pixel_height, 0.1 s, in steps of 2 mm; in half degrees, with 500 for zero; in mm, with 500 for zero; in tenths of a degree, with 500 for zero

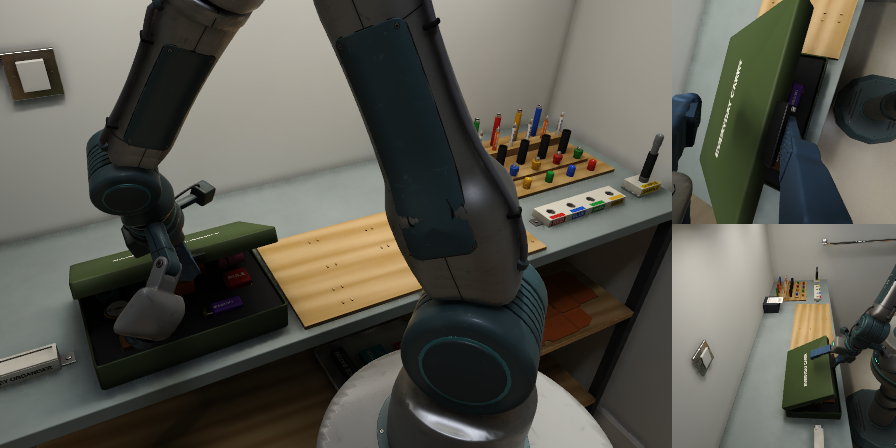R -209 547 656, 7 91 42, 43 35 -83, 88. Base. Camera 1572, 1 57 82, 100 -2 0

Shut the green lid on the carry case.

R192295494499500500500 B500500500
